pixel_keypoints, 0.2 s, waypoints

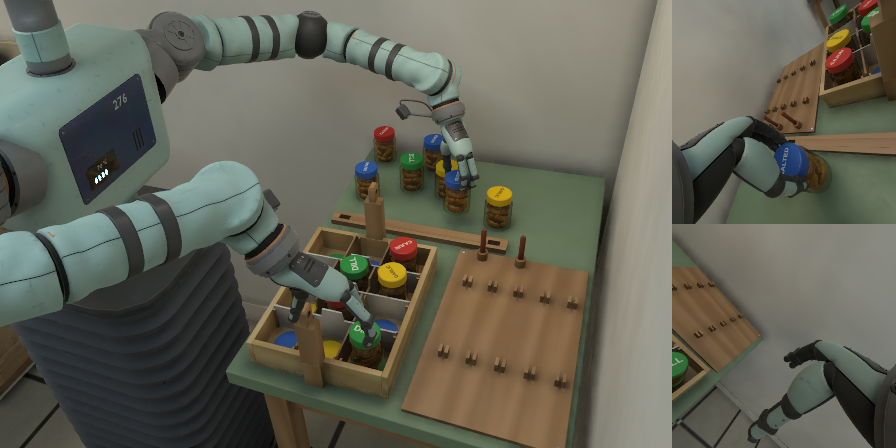R -6 123 743, 9 78 62, 93 17 -34, 81, tips 13 -10 103, 18 89 104, 3 90 105. L 237 -88 1200, 9 78 62, -41 -54 74, 41, tips 13 -12 104, 18 -66 105, 3 -66 105. Base. Camera 1624, -9 -78 -62

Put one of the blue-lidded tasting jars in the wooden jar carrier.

R484538500457635500533662500 L615337461607412459620429467t502474494i500515497m501509498 B500500500
